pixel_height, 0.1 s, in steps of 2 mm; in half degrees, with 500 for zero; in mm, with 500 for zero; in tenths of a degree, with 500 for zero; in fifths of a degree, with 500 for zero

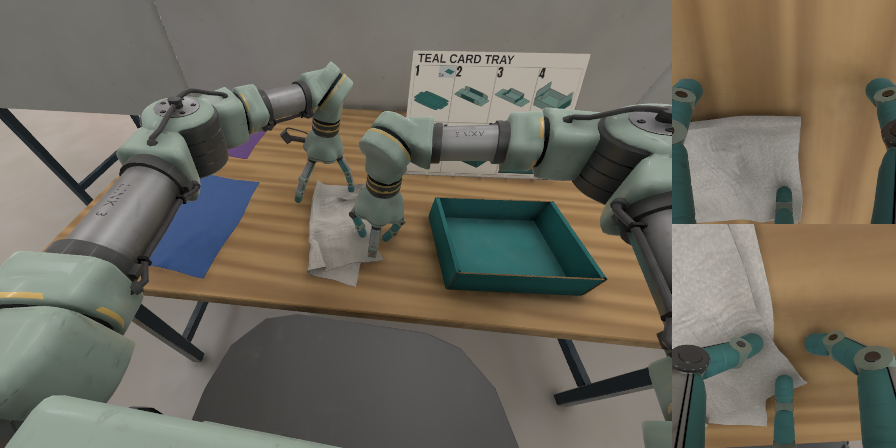R 83 463 359, 0 100 0, 75 0 -66, 43, tips 0 -29 146, 25 15 146, -25 15 147. L -41 454 543, -12 99 2, -37 -6 93, 142, tips 0 82 146, 71 -41 147, -72 -41 146. Base. Head 9 49. Camera 1279, 0 75 66, 100 0 0

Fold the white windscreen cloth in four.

R372239406500500500495t500504500i496498500m504497500 L319182411500500502499t500500500i500500500m502502501 B500500500 E501500
